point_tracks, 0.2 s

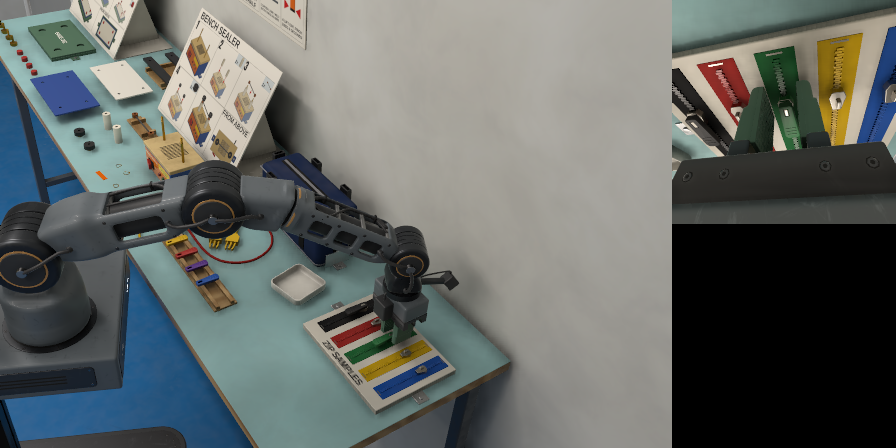R 112 197 1397, -5 79 62, 54 54 -64, 24. Base. Camera 1042, 5 -79 -61
0: (401.7, 281.0, 1.323)
1: (388.2, 321.1, 1.411)
2: (402.2, 335.9, 1.383)
base: (0.000, 0.000, 0.000)

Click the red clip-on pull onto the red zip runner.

0: (396.0, 266.4, 1.310)
1: (380.0, 306.3, 1.401)
2: (399.7, 324.1, 1.368)
